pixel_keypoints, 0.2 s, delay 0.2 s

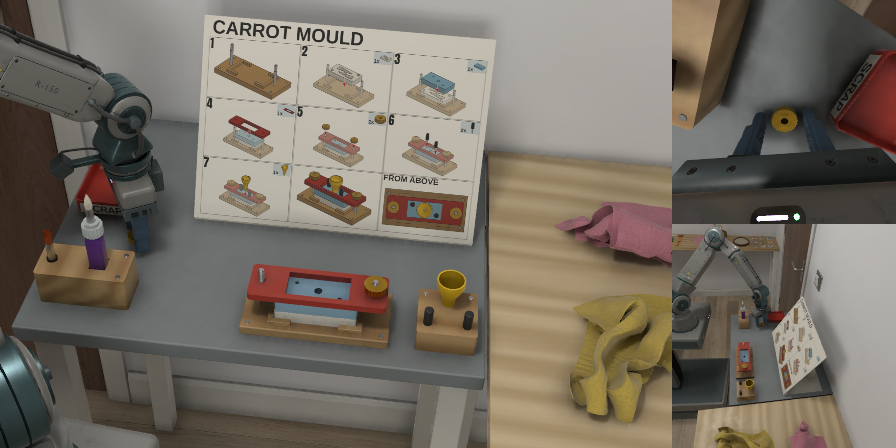R -290 12 1410, -3 74 67, -41 -62 67, 44. Base. Camera 982, 3 -74 -67

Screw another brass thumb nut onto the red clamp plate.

R292419502308534502296493502
